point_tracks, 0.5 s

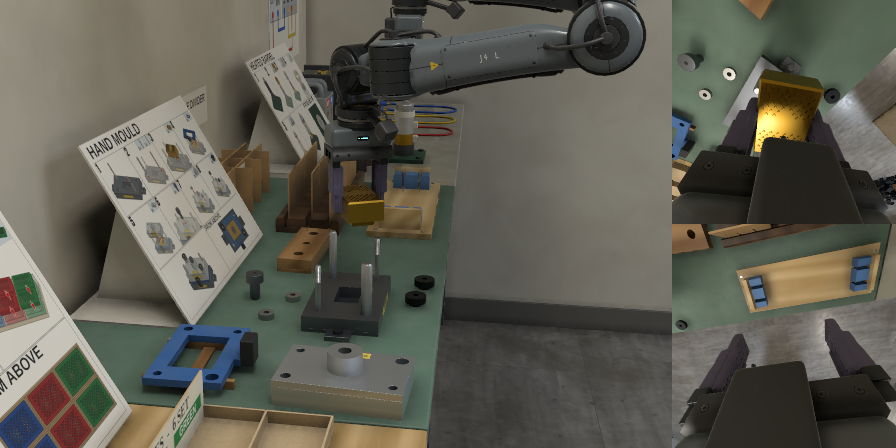R 138 -278 1666, 0 95 31, 14 -31 94, 94. L 34 -34 1352, 0 95 32, 96 -9 26, 57. Base. Camera 536, 1 -95 -31
0: (408.9, 14.1, 1.629)
1: (405.0, 82.7, 1.612)
2: (408.8, 73.8, 1.719)
10: (357.2, 125.5, 1.313)
11: (379.9, 199.2, 1.362)
12: (332.7, 203.1, 1.342)
base: (0.000, 0.000, 0.000)

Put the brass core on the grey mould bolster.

0: (408.6, 14.1, 1.628)
1: (404.6, 82.8, 1.612)
2: (408.5, 73.9, 1.719)
10: (348.8, 171.0, 1.262)
11: (370.8, 249.0, 1.298)
12: (326.1, 247.9, 1.302)
